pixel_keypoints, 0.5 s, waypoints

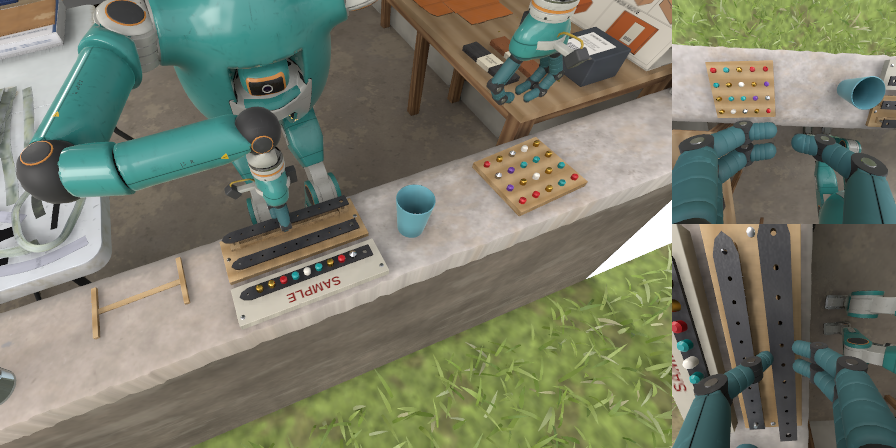R -112 -12 778, 4 56 82, -36 -76 54, 20, tips 0 -20 145, 12 17 146, -12 17 146. L 312 -217 659, 5 57 82, -93 32 -16, 14, tips 0 16 130, 12 -15 131, -12 -15 131. Base. Camera 679, -5 -57 -82

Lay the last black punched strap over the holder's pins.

R436435507448499512445485501t500521491i500483493m500483493 L704212500669316500684310499t500500500i500499500m500499500 B500500500
